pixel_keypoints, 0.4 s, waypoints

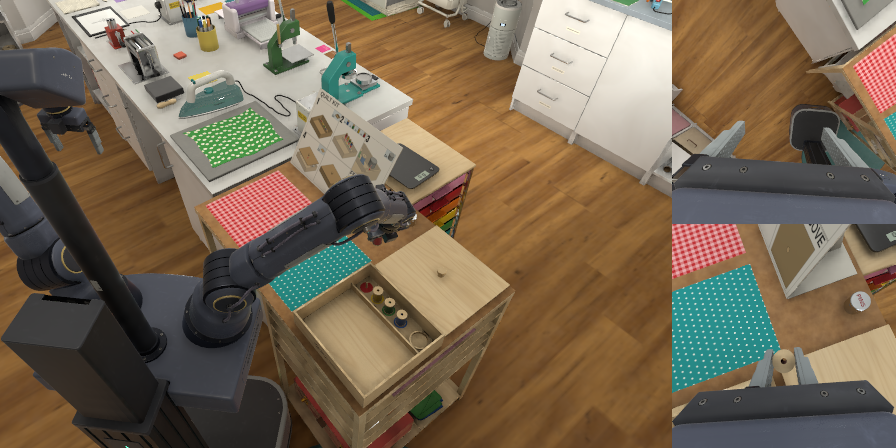R 121 33 1362, -15 31 94, 93 -29 24, 28. L -721 -215 1310, 0 67 74, 99 9 -9, 110. Base. Camera 1156, 0 -67 -74

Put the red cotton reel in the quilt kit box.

R539542462529558469535556463 L225330500266387500222382500 B500500500
